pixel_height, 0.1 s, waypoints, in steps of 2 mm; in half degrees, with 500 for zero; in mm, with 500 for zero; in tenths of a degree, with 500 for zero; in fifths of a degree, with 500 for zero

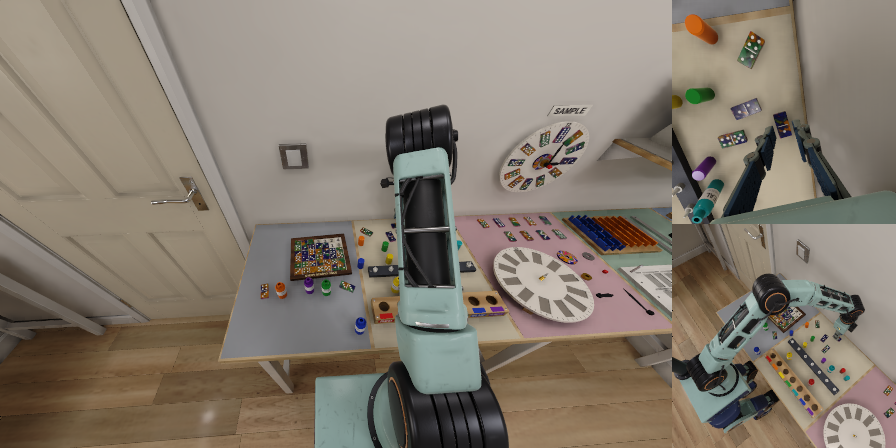R 248 602 636, 2 100 7, -16 -7 99, 31. Base. Head -3 45. Camera 1499, 0 71 71, 100 0 0

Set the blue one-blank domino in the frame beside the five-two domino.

R398219445500500500500 B500500500 E502500
